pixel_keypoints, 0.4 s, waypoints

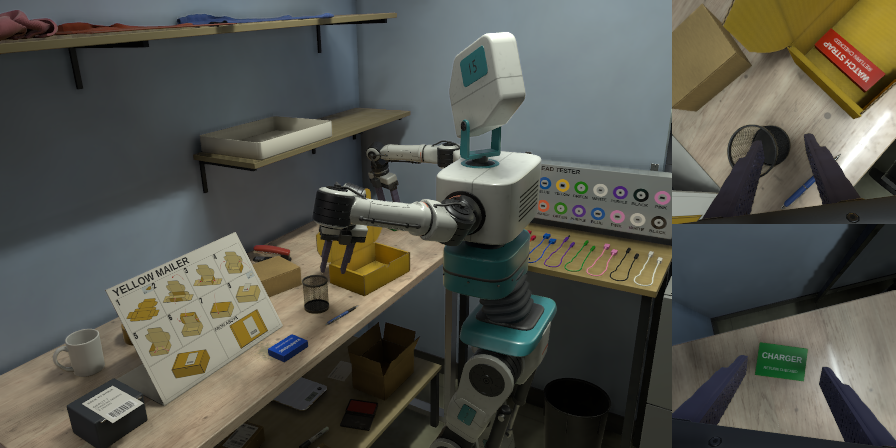R 222 -57 2336, 27 85 46, 52 27 -81, 90. L -8 130 1736, -21 80 56, 97 8 24, 50. Base. Camera 850, -5 -94 -35

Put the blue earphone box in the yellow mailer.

R547438500547472498561482502 L480535445490595430466588449 B500500500
